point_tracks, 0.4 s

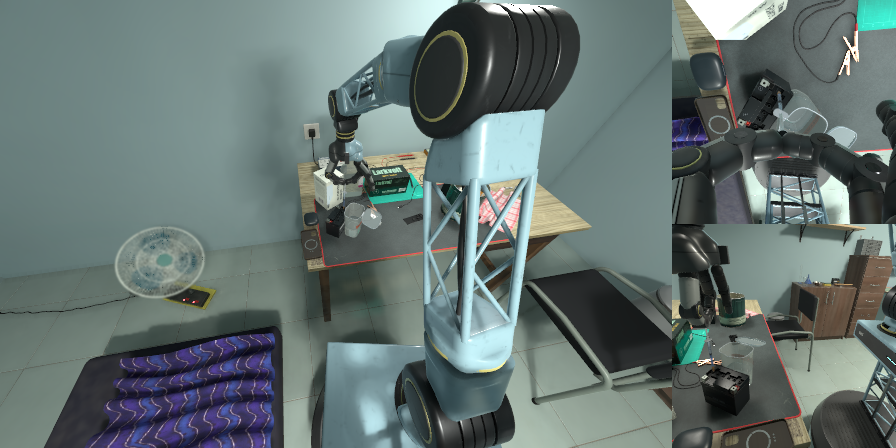R 37 -153 845, 4 69 72, 100 -7 1, 0, tips 0 -12 158, 30 96 176, 0 6 160, -30 95 176. Base. Head 2 48. Camera 1496, 0 -67 -74
0: (344.5, 153.2, 0.758)
1: (342.1, 182.5, 0.845)
2: (347.4, 182.2, 0.845)
3: (0.000, -0.012, 0.158)
4: (0.030, 0.096, 0.176)
5: (0.000, 0.006, 0.160)
6: (-0.030, 0.095, 0.176)
base: (0.000, 0.000, 0.000)
head: (0.034, 0.839)

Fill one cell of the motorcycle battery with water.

0: (344.6, 156.9, 0.768)
1: (342.2, 185.4, 0.855)
2: (347.4, 185.1, 0.855)
3: (0.000, -0.010, 0.157)
4: (0.030, 0.105, 0.171)
5: (0.000, 0.002, 0.158)
6: (-0.030, 0.104, 0.172)
head: (0.035, 0.839)
